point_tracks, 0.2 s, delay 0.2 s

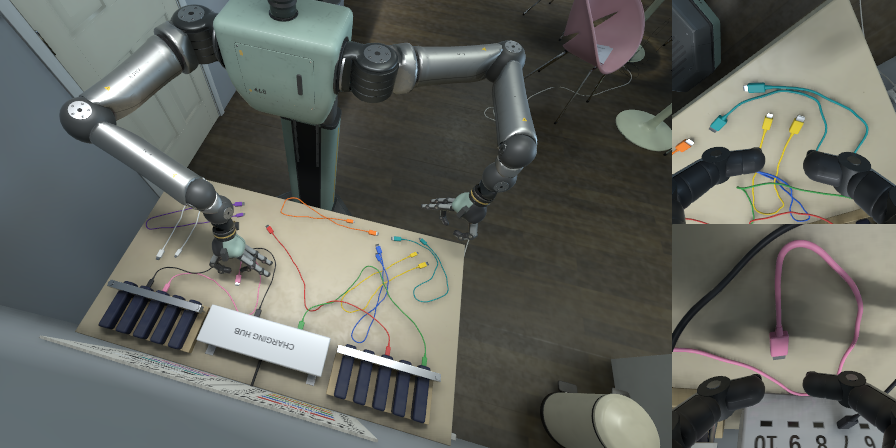R -307 148 946, 1 80 60, 100 -5 5, 24, tips 0 -22 129, 23 101 131, 0 20 131, -23 98 133. L 350 17 944, -23 57 79, 59 73 -35, 24, tips 0 22 129, 23 -102 129, 0 -20 130, -23 -102 129. Base. Camera 966, 5 -46 -89
0: (226.8, 241.5, 0.874)
1: (228.1, 271.5, 0.945)
2: (242.6, 270.7, 0.947)
3: (0.000, -0.022, 0.129)
4: (0.023, 0.101, 0.131)
5: (0.000, 0.020, 0.131)
6: (-0.023, 0.098, 0.133)
10: (471.6, 204.3, 0.850)
11: (454.0, 233.8, 0.936)
12: (443.6, 223.2, 0.952)
13: (0.000, 0.022, 0.129)
14: (0.023, -0.102, 0.129)
15: (0.000, -0.020, 0.130)
16: (-0.023, -0.102, 0.129)
base: (0.000, 0.000, 0.000)

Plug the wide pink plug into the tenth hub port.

0: (228.4, 244.9, 0.890)
1: (229.8, 274.0, 0.962)
2: (243.9, 273.3, 0.964)
3: (0.000, -0.021, 0.128)
4: (0.023, 0.103, 0.129)
5: (0.000, 0.020, 0.130)
6: (-0.023, 0.103, 0.129)
10: (471.5, 204.2, 0.849)
11: (453.9, 233.8, 0.936)
12: (443.6, 223.2, 0.952)
